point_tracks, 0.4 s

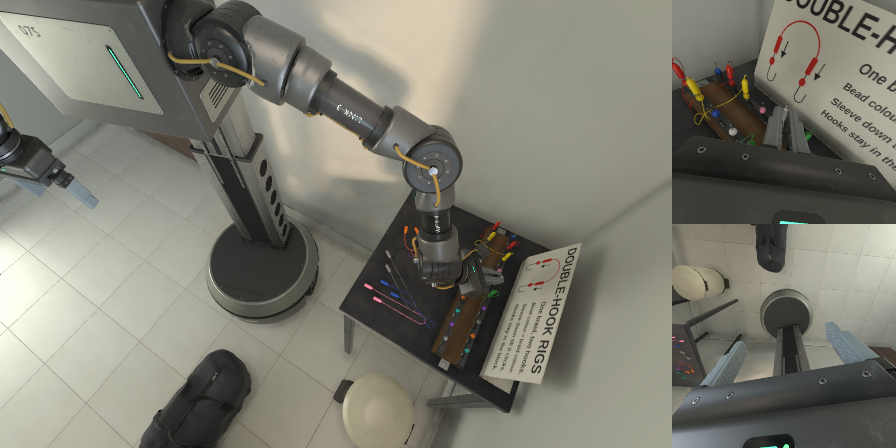R -519 -55 622, 3 49 87, -97 -21 15, 110. L 421 141 860, 90 18 39, 4 87 -50, 7. Base. Camera 1689, -3 -49 -87
0: (4.9, 150.9, 0.518)
1: (91.3, 200.9, 0.613)
2: (33.3, 187.7, 0.632)
10: (461.2, 271.0, 0.813)
11: (497.1, 281.5, 0.853)
12: (494.1, 271.7, 0.867)
base: (0.000, 0.000, 0.000)

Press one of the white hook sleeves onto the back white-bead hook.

0: (4.9, 150.9, 0.518)
1: (91.3, 200.9, 0.613)
2: (33.4, 187.7, 0.632)
10: (459.7, 272.7, 0.823)
11: (495.0, 282.6, 0.864)
12: (492.4, 273.9, 0.876)
